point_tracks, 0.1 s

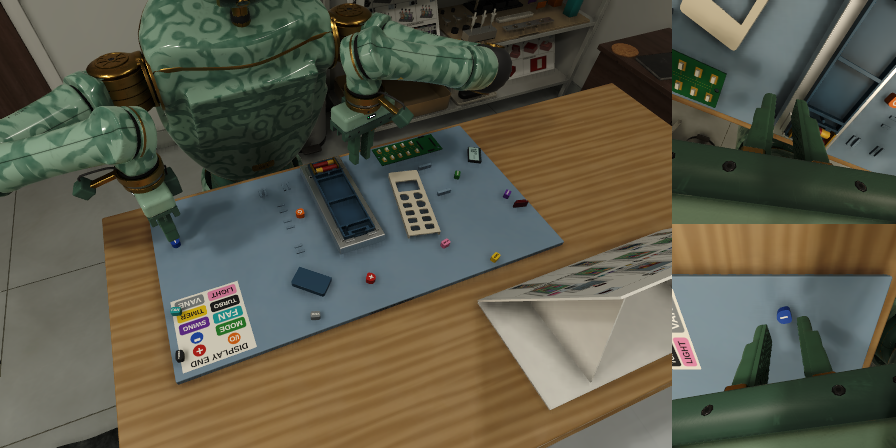R -297 6 769, 0 63 78, -57 -64 52, 26. L 47 -137 856, -1 63 78, -81 45 -37, 17. Base. Camera 1468, 0 -63 -78
0: (143.7, 178.6, 0.676)
1: (171.9, 235.2, 0.757)
2: (162.2, 218.2, 0.781)
10: (362.5, 102.0, 0.762)
11: (351.1, 157.2, 0.849)
12: (366.2, 149.9, 0.863)
base: (0.000, 0.000, 0.000)

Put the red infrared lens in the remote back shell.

0: (143.8, 178.5, 0.676)
1: (172.0, 235.1, 0.758)
2: (162.2, 218.2, 0.781)
10: (399.6, 106.4, 0.754)
11: (386.4, 162.9, 0.839)
12: (397.8, 153.2, 0.856)
